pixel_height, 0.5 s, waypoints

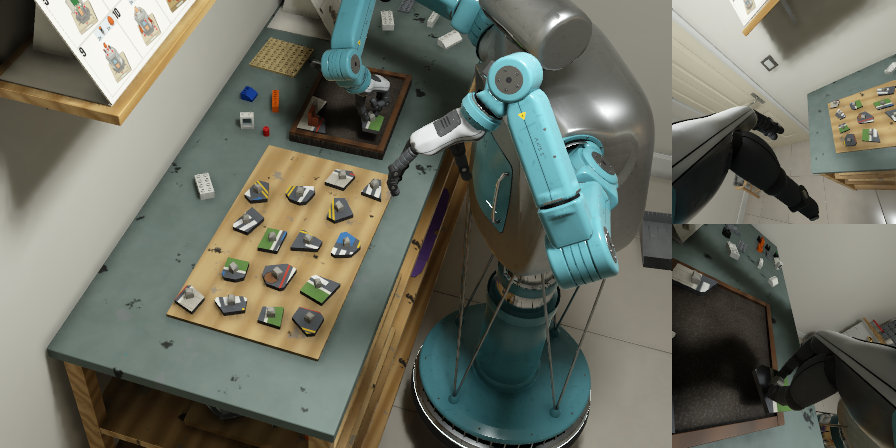R 108 1421 1729, 0 100 0, 79 0 62, 4, tips 16 33 124, 16 60 125, 7 44 72. L 168 1034 1102, 0 100 0, 98 0 21, 96, tips 15 12 123, 21 -106 124, 4 -106 125. Base. Camera 1509, 1 72 70, 100 -2 0

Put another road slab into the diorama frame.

R370121066500500500498t500501499i500499500m500500500 L430178476500500500500 B500500500
